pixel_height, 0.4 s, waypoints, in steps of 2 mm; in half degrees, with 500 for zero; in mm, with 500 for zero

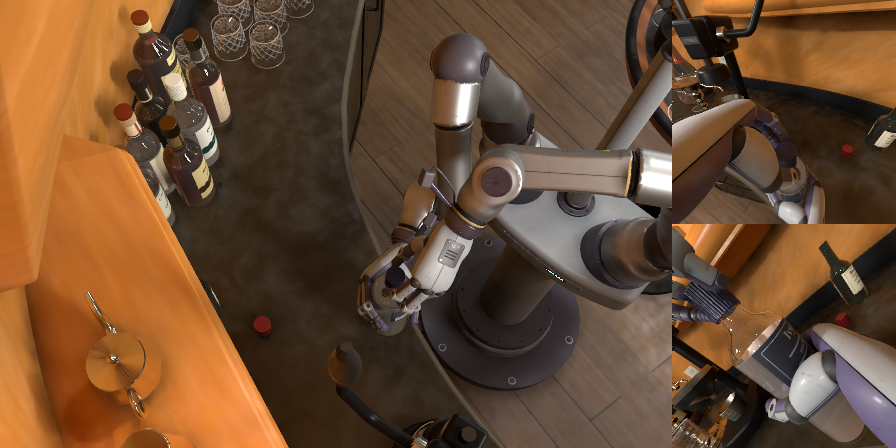R 85 1171 351, 20 18 -96, -98 0 -20, 40, tips 16 13 136, 24 72 137, 5 67 137, -14 76 133. L 83 1033 386, -48 87 10, 21 0 98, 40, tips 17 -23 137, 25 -80 138, 5 -79 138, -11 -31 88. Camera 2199, -2 90 43, 100 2 0

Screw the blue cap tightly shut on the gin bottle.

R391321514500500500485t501528496i500486497m500491496r499495499 L394277583500501500486t500493500i500507500m500509500r500500500
